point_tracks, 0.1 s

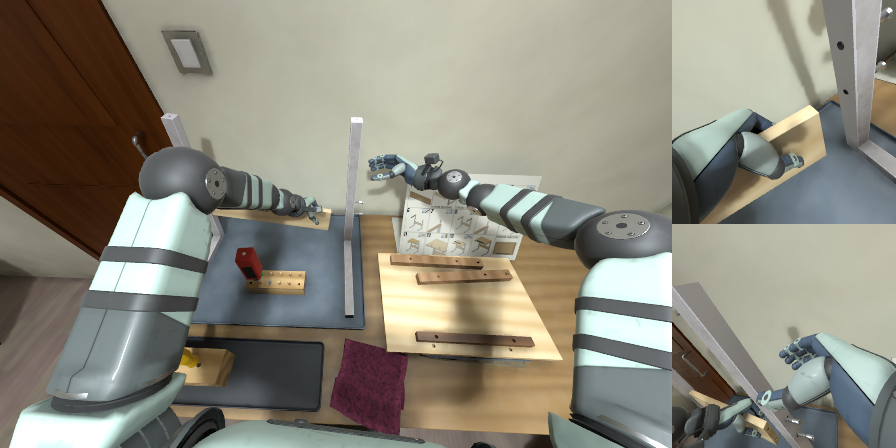R 103 -148 611, -97 15 20, 2 -76 65, 55, tips 13 6 105, 18 73 105, 4 73 105, -10 73 102. L -64 -21 760, 33 63 70, -6 76 -65, 9, tips 13 -22 105, 17 -44 105, 4 -44 106, -11 -44 102. Base. Head 6 48. Camera 698, 1 -65 -76
0: (418.7, 160.0, 0.588)
1: (374.2, 177.4, 0.587)
2: (371.6, 160.9, 0.636)
3: (0.013, 0.006, 0.105)
4: (0.018, 0.073, 0.105)
5: (0.004, 0.073, 0.105)
6: (-0.010, 0.073, 0.102)
10: (300.6, 191.1, 0.676)
11: (315.7, 220.1, 0.751)
12: (316.7, 213.8, 0.770)
13: (0.013, -0.022, 0.105)
14: (0.017, -0.044, 0.105)
15: (0.004, -0.044, 0.106)
16: (-0.011, -0.044, 0.102)
base: (0.000, 0.000, 0.000)
head: (0.097, 0.835)

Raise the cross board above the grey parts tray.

0: (418.4, 160.1, 0.588)
1: (373.9, 177.5, 0.587)
2: (371.4, 161.1, 0.636)
3: (0.013, 0.006, 0.104)
5: (0.004, 0.074, 0.105)
10: (295.0, 186.1, 0.663)
11: (313.0, 214.8, 0.738)
12: (313.8, 210.4, 0.751)
13: (0.020, -0.071, 0.073)
14: (0.015, -0.017, 0.088)
15: (0.005, -0.025, 0.094)
16: (-0.009, -0.036, 0.098)
